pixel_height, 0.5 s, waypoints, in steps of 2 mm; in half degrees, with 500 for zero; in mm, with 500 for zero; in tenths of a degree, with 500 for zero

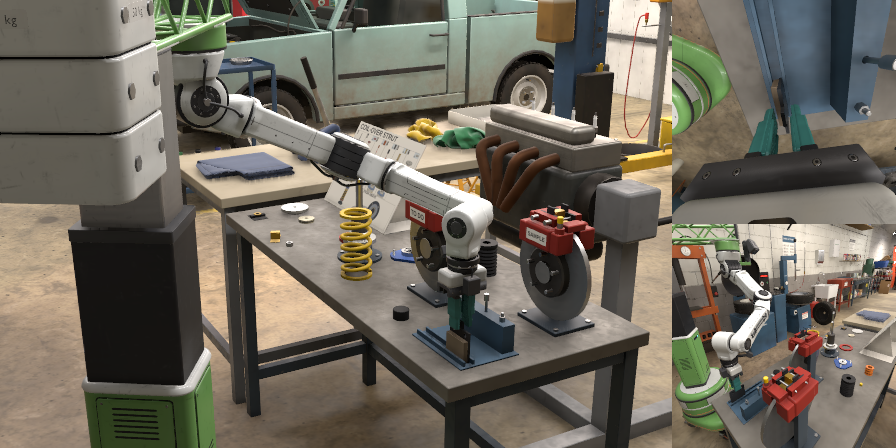R 256 814 1738, 0 100 0, 89 0 45, 22. Base. Camera 1665, -1 32 95, 100 2 0

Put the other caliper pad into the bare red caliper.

R460321425500500500478 B500500500
